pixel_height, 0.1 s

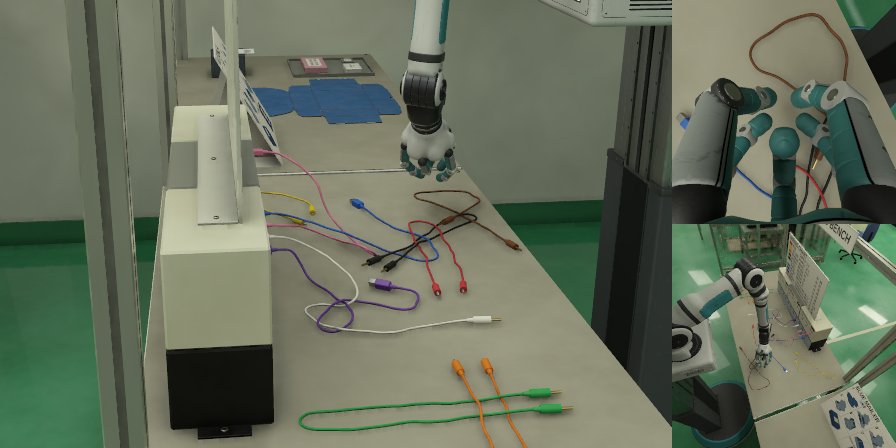R 197 627 1992, 14 82 55, 31 49 -81, 28, tips 0 -25 147, 23 -7 147, 12 16 147, 13 -17 93, -19 -6 147. Base. Camera 716, 0 35 94, 100 0 0

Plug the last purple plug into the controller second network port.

R437178090491522500499t500500500i500500500m500500499r500500500l500500500 B500500500
